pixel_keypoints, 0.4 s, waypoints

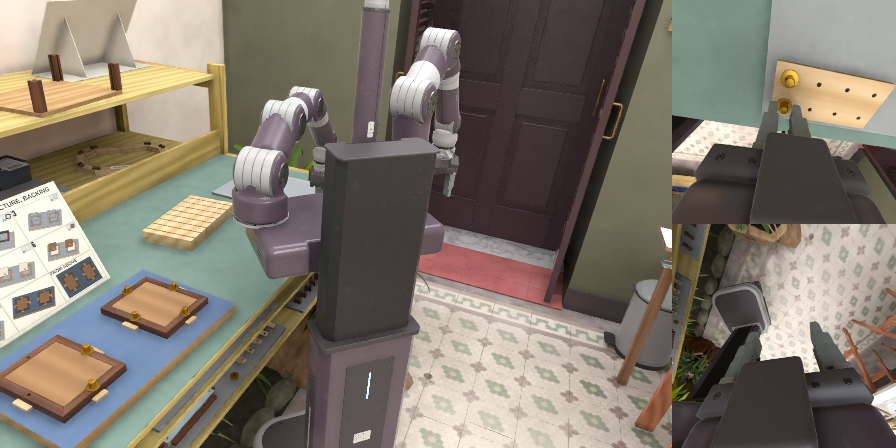R 307 -96 1559, -6 88 47, 93 -12 35, 71. L -50 -70 1717, -6 89 45, 39 -39 83, 19. Base. Camera 786, 6 -89 -46

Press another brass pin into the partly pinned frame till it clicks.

R604397500 L486426505487472504482478504
